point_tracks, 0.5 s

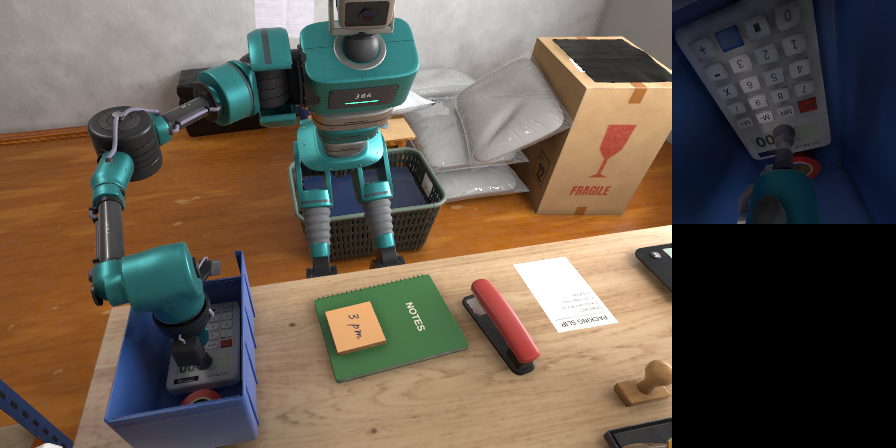R -193 202 604, 3 78 63, 99 -10 7, 0. Camera 574, -2 -74 -67
0: (181.0, 308.6, 0.528)
1: (196.1, 362.3, 0.603)
2: (210.0, 360.6, 0.605)

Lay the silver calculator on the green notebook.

0: (160.7, 268.7, 0.467)
1: (180.3, 333.8, 0.542)
2: (195.8, 332.0, 0.544)
